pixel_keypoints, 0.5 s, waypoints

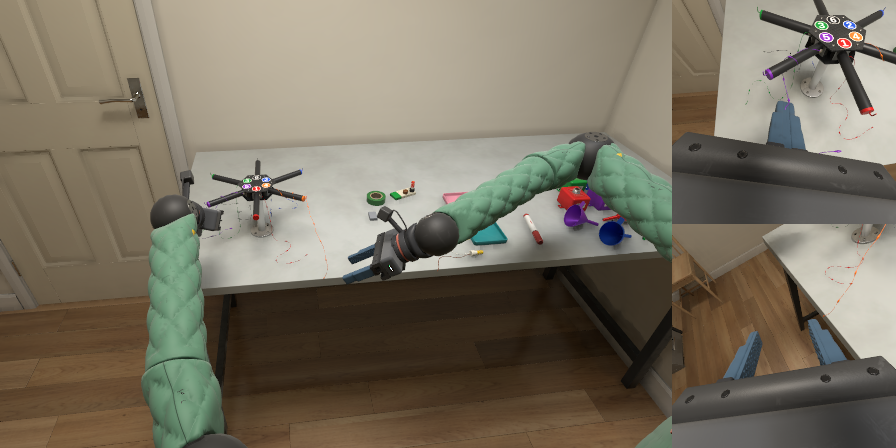R 36 100 969, -81 38 44, 19 -55 82, 60. L -311 -20 1063, 4 -2 100, 98 19 -4, 0. Camera 1582, 1 -80 -60

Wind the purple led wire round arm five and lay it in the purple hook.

R561537501512582501517548501 L337452529362460526354458526
